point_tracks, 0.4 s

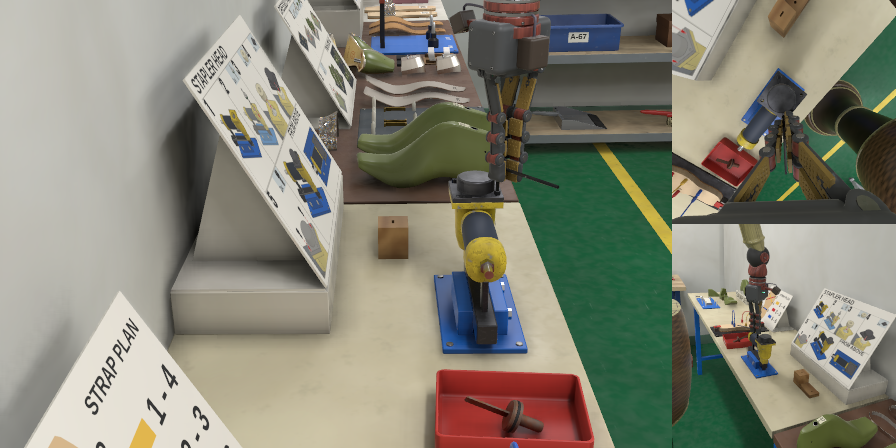R 205 -72 1099, 1 92 38, 79 -24 56, 3. Base. Camera 1355, -3 -92 -39
0: (506.7, 67.9, 1.053)
1: (494.6, 166.2, 1.092)
2: (507.4, 162.3, 1.105)
base: (0.000, 0.000, 0.000)

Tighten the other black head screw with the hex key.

0: (502.6, 68.8, 1.053)
1: (489.2, 164.3, 1.102)
2: (505.4, 165.8, 1.095)
